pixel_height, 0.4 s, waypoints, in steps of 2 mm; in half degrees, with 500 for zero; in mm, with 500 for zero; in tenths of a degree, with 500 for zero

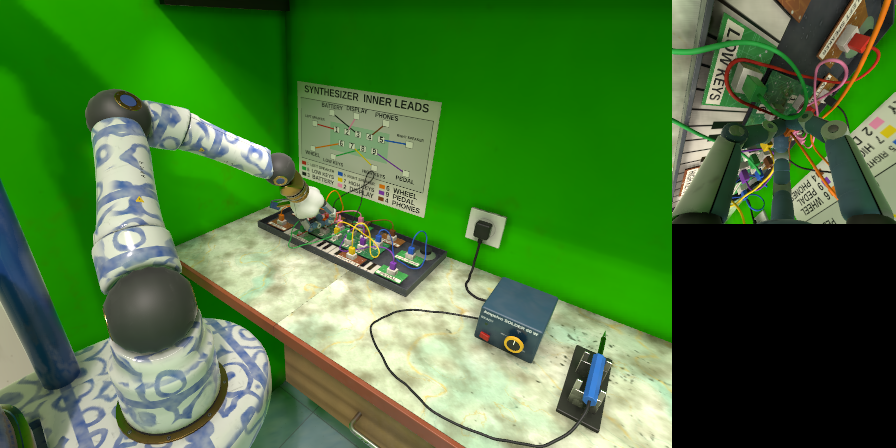R -23 493 932, 39 78 49, 49 -63 61, 4, tips 0 -6 143, 12 3 145, -12 3 145. Base. Camera 1427, 1 47 88, 100 -3 0

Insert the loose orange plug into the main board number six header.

R323222464497500502496t500501499i479497488m521497488
